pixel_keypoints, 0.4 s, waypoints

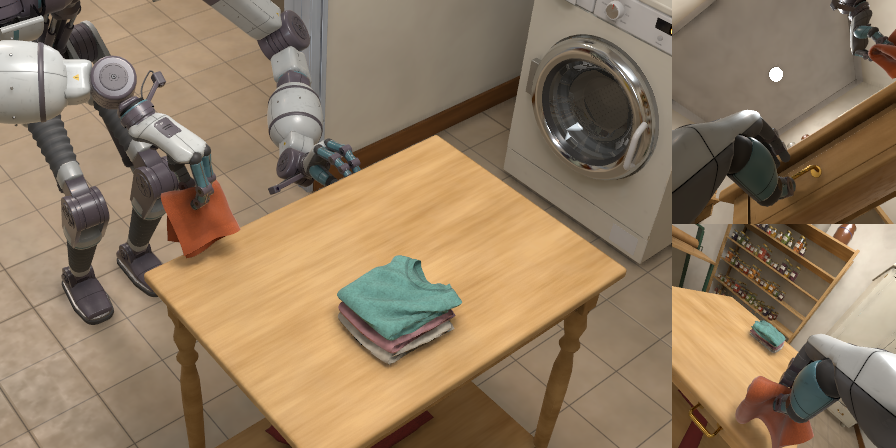R -254 -52 1751, 17 83 53, 78 21 -59, 4, tips 23 41 154, 28 66 154, 6 65 154. L 29 -98 2140, 62 54 -57, -3 74 67, 26, tips 21 -35 153, 30 -81 154, 6 -82 154. Base. Camera 2073, 3 -75 -66

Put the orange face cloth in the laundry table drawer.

R345371500358454499365458501t504542482i501475488m501487494 L492409487t500500500 B500500500
